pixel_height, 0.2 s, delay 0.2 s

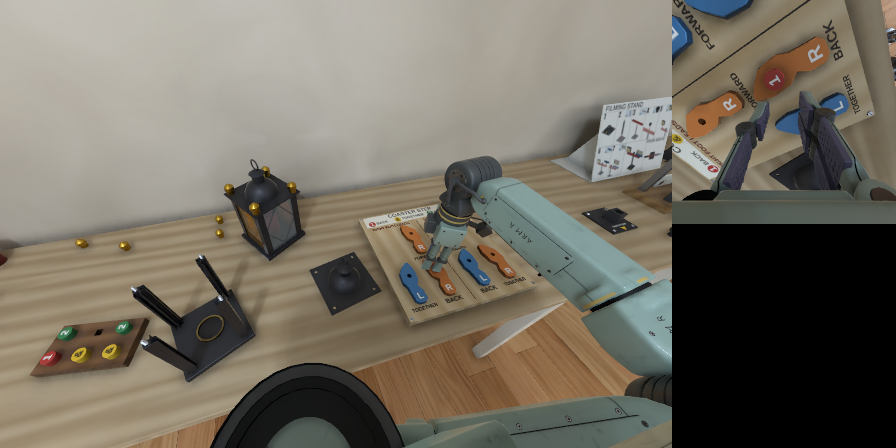R 249 483 360, 0 100 0, -25 0 -97, 34. Base. Camera 571, 0 71 71, 100 0 0

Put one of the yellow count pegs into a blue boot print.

R398248150500497500500 B500500500
